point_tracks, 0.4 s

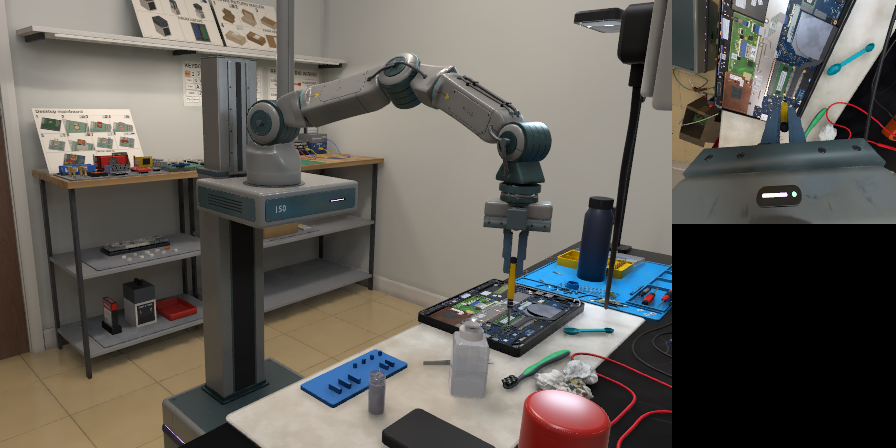R 322 77 932, -1 98 21, 93 8 -35, 10. Base. Camera 409, 2 -97 -23
0: (517.7, 200.4, 0.907)
1: (503.5, 264.7, 0.938)
2: (521.1, 266.5, 0.927)
base: (0.000, 0.000, 0.000)

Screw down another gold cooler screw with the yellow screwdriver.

0: (519.9, 202.6, 0.904)
1: (510.4, 266.2, 0.939)
2: (517.5, 269.4, 0.921)
